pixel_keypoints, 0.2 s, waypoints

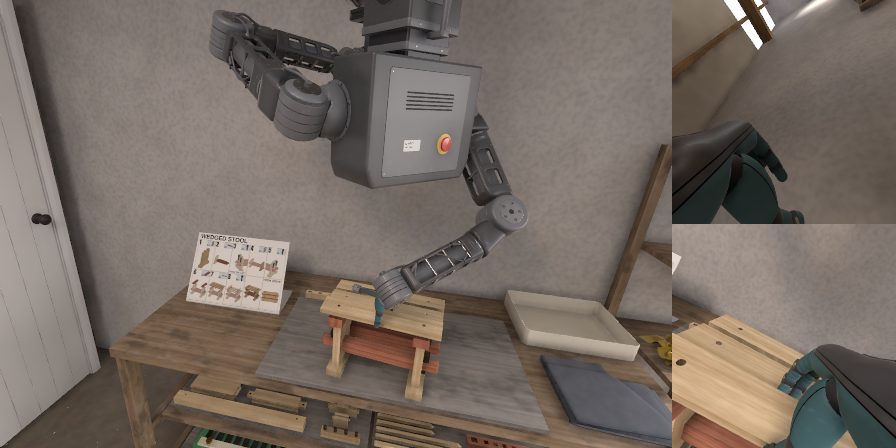R 127 264 989, -13 84 53, 34 -46 82, 53, tips 15 13 124, 24 81 125, 7 81 125, -10 43 56. L 166 -582 1205, 22 -33 92, -88 34 33, 22, tips 16 -21 124, 15 -72 125, 7 -43 74, -10 -40 66. Base. Camera 842, 4 -94 -34

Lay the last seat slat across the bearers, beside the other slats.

R551589499541645506546625494t502520497i499491499m499489498r500499500 L542246500 B500500500
